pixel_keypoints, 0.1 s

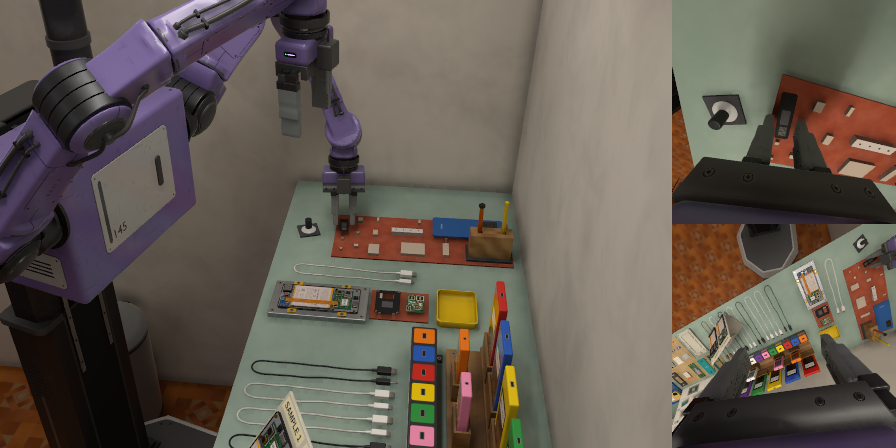R -43 -164 1064, 0 83 56, 39 -52 76, 94. L 19 -14 1662, 1 91 41, 100 0 -1, 28. Base. Camera 955, 0 -83 -56

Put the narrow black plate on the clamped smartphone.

L507423503517495503497495503 B500500500
